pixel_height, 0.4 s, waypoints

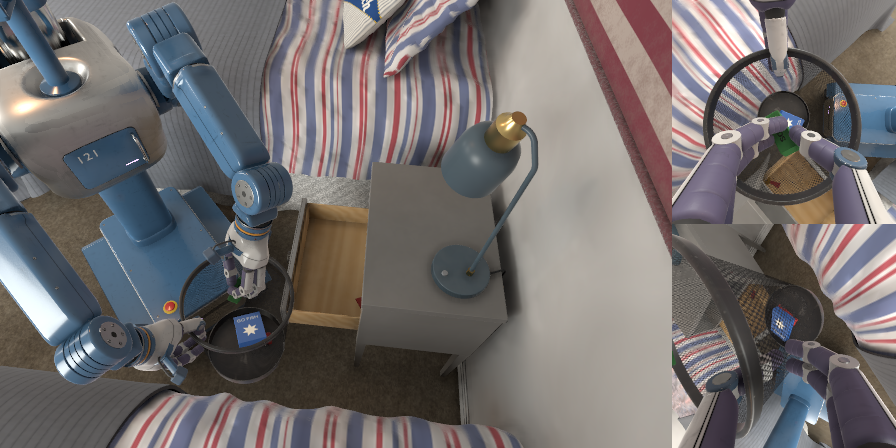R -254 775 253, 30 89 34, -59 45 -67, 1, tips 0 -9 144, 12 9 145, -12 9 145. L -175 698 335, -30 92 -26, -63 1 77, 8, tips 0 14 145, 12 -4 143, -12 -18 148. Camera 1256, 1 83 56, 100 -2 0

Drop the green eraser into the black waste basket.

R196340484501500499499t500521487i500486494m500484493 L233299510500501501492t500498499i500498501m500507498
